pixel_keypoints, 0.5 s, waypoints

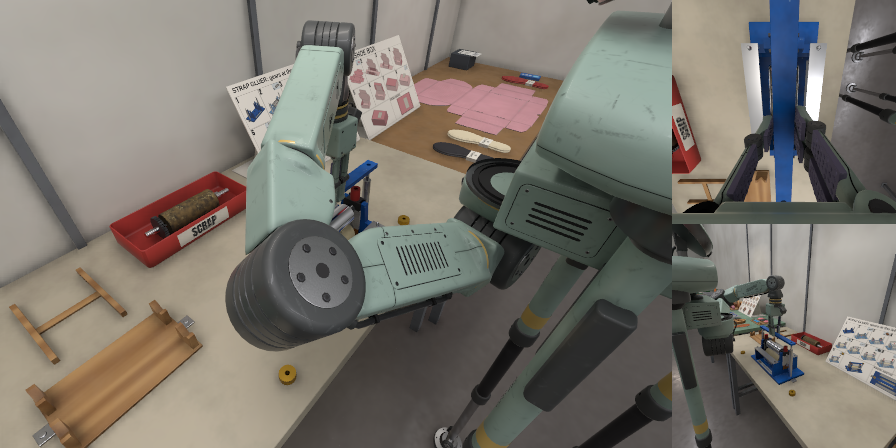R -17 -61 657, -3 76 64, 80 40 -45, 26. Base. Camera 1385, 3 -76 -65

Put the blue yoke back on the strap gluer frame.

R492370512484452507498462515 B500500500
